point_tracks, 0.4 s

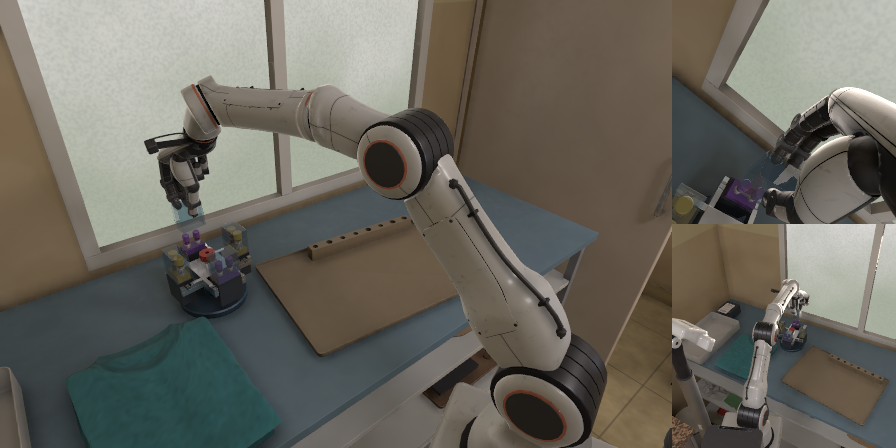R -342 -44 992, -1 85 53, -69 -39 61, 30, tips 21 42 176, 33 93 178, 8 93 177, -14 60 80, -31 59 72. Base. Camera 709, 1 -85 -52
0: (176.3, 155.3, 0.928)
1: (191.1, 207.9, 0.977)
2: (180.8, 200.0, 1.007)
3: (0.021, 0.042, 0.176)
4: (0.033, 0.093, 0.178)
5: (0.008, 0.093, 0.177)
6: (-0.014, 0.060, 0.080)
7: (-0.031, 0.059, 0.072)
base: (0.000, 0.000, 0.000)

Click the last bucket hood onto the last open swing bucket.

0: (176.2, 159.4, 0.932)
1: (188.8, 210.4, 0.986)
2: (181.5, 204.6, 1.007)
3: (0.025, 0.074, 0.165)
4: (0.031, 0.077, 0.173)
5: (0.008, 0.079, 0.171)
6: (-0.014, 0.061, 0.079)
7: (-0.030, 0.059, 0.073)
